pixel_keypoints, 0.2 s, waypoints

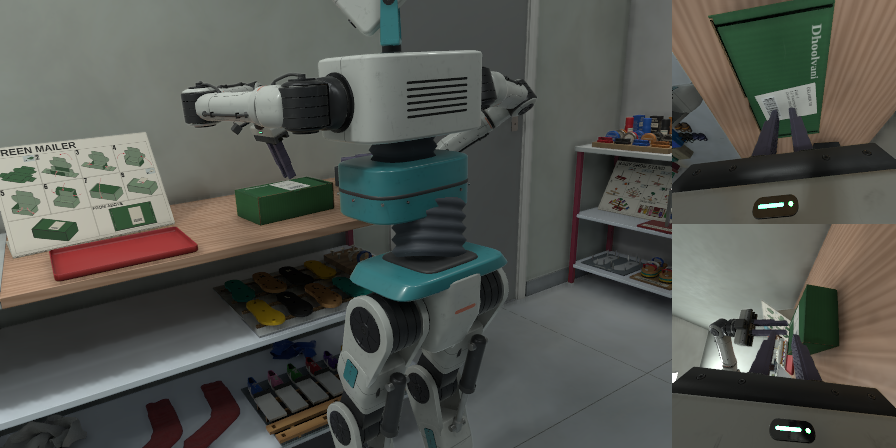R 29 -177 1592, -100 8 4, 9 96 28, 30. L -144 -154 1575, 36 81 47, -58 -20 79, 20. Base. Camera 1253, -6 -96 -28

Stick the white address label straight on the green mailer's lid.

R555401512517396506518419506 L438380498451431498457433498 B500500500
